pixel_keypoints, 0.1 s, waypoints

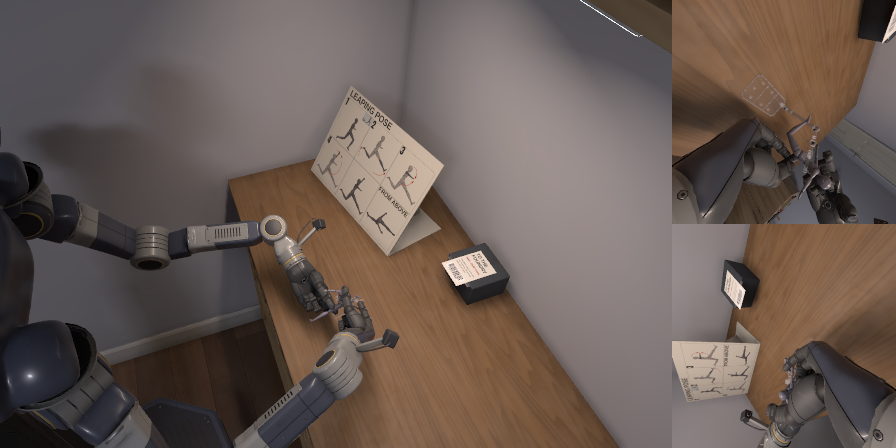R 38 163 1081, -16 -73 67, 49 53 69, 36, tips 15 12 125, 15 82 126, 6 43 74, -10 40 66, -21 39 60. L -10 190 1145, 44 50 -74, -33 -68 -65, 0, tips 16 -38 124, 17 -58 125, 6 -45 63, -10 -42 56, -22 -41 51. Base. Camera 1093, -1 -67 -74

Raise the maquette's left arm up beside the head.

R523683512507602513517616509t500500500i501500500m500500500r500500500l500500500 L474577500t502485495i502514495m500500501r500500500l500500501 B500501500
